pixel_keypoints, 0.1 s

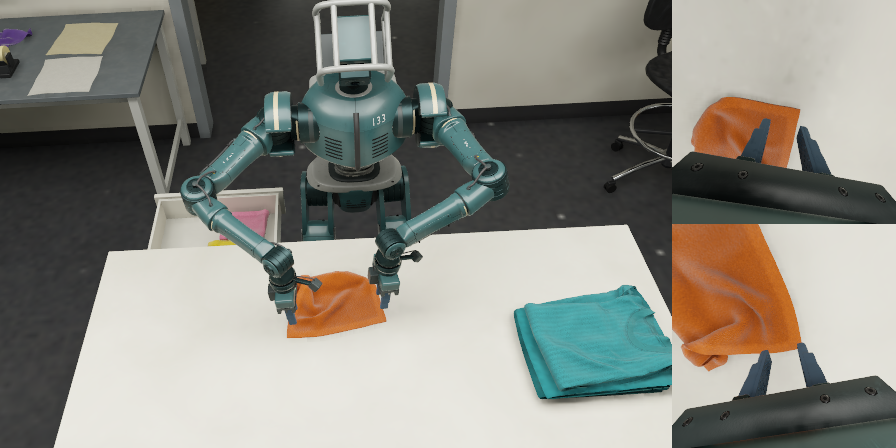R -115 237 1753, 12 70 71, 0 71 -70, 37. L 124 198 1775, -5 71 70, 17 69 -70, 38. Base. Camera 2281, -4 -70 -71

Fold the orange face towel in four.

R446592498455621499455647499 L548565500 B500500500
